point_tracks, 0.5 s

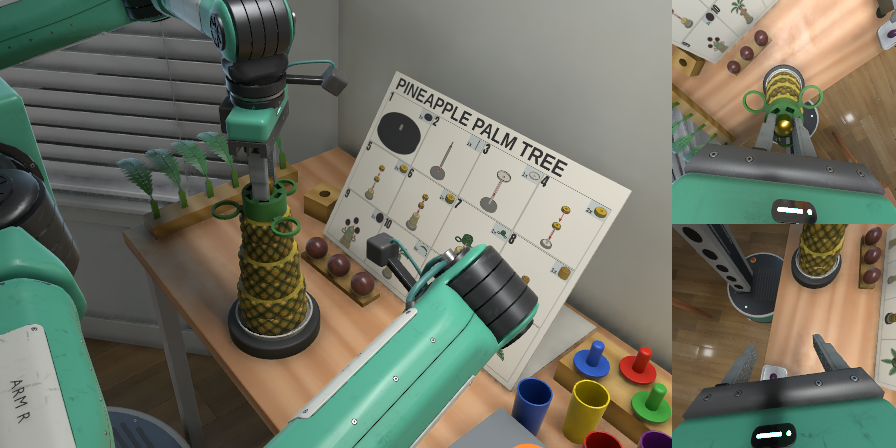R 35 164 706, -44 48 76, 56 -51 65, 83. L -92 -53 823, 0 79 61, -17 60 -78, 25. Camera 727, 0 -79 -61
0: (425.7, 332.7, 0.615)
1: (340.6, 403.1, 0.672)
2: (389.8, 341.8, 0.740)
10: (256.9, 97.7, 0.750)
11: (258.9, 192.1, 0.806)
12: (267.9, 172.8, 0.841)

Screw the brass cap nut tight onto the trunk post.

0: (426.0, 332.2, 0.616)
1: (340.8, 402.6, 0.673)
2: (390.0, 341.5, 0.740)
10: (257.4, 97.1, 0.751)
11: (257.9, 193.8, 0.803)
12: (269.4, 170.0, 0.846)
